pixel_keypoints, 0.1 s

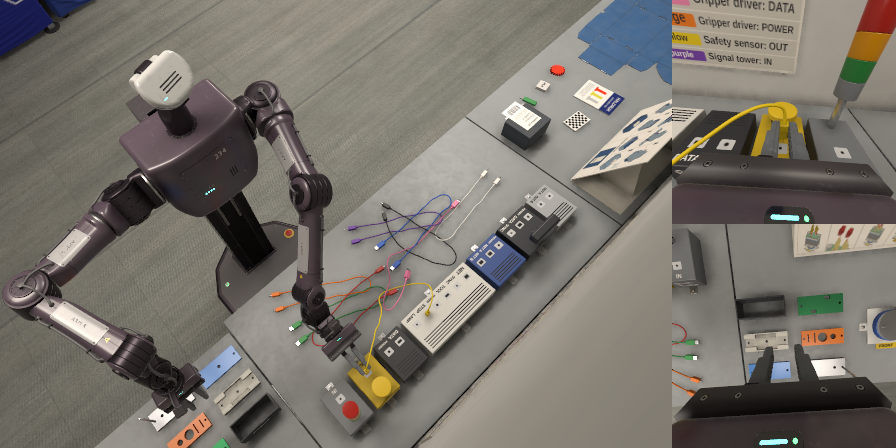R -355 452 1195, 26 60 76, -74 63 -24, 30. L 79 404 1303, 67 73 -15, -74 63 -24, 12. Base. Camera 1438, -10 -46 -88

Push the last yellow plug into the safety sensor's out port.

R337737500370750500354771500 L499664501525717502530710500 B500500500
